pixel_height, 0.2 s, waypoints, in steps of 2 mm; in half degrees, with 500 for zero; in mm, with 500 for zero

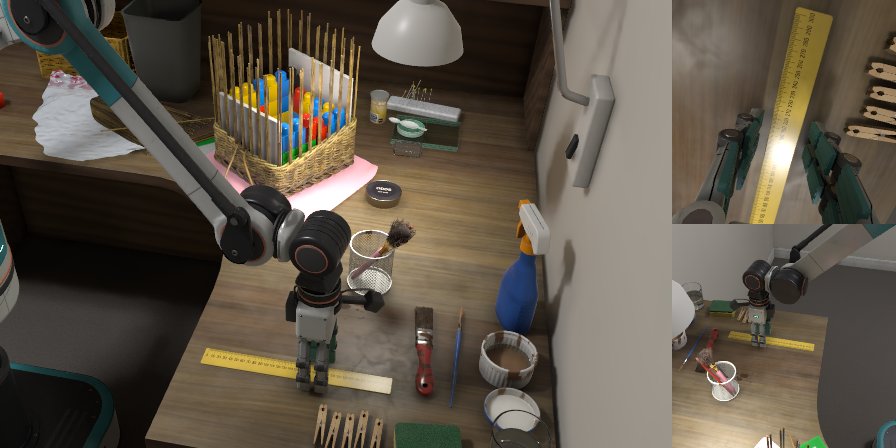R 6 889 784, 0 100 0, -18 0 -98, 52. Camera 1661, 2 61 79, 100 -4 0

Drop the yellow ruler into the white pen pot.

R316366385
